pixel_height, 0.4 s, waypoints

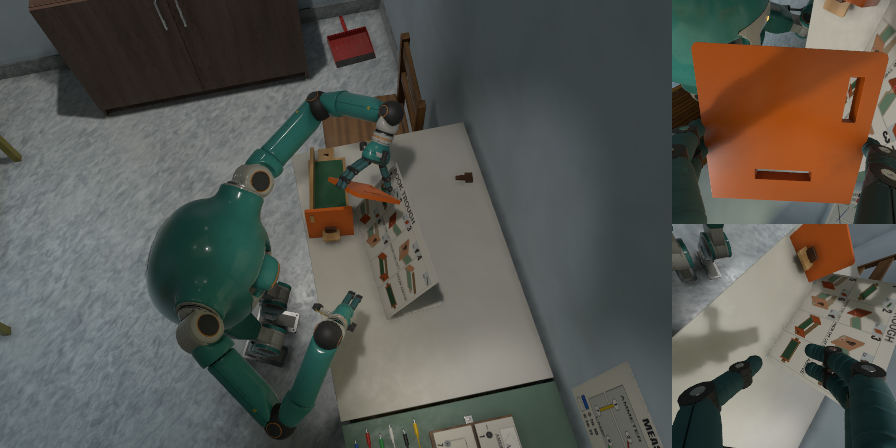R -48 1583 477, 22 82 54, 42 -57 70, 46, tips 0 -33 145, 12 31 146, -12 31 147. L 2 1448 790, -34 59 -73, 78 62 14, 126, tips 0 88 137, 12 -85 140, -12 -86 139. Base. Camera 1827, -5 90 43, 100 6 0

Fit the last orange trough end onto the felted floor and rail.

R349307244500500500499t500500500i500500500m500500500 L363190379t500475510i500521508m500520508 B485561553
